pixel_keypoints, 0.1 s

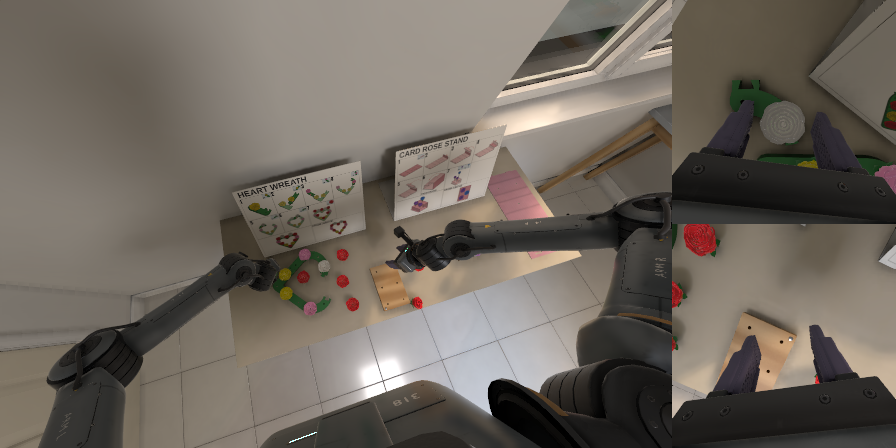R 207 114 798, -23 17 96, 64 -72 28, 57. L -259 173 855, -23 11 97, 73 -63 25, 66. Base. Camera 893, 0 -36 -93

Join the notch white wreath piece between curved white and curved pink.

R577545500 L428572500435561494425574506 B500500500
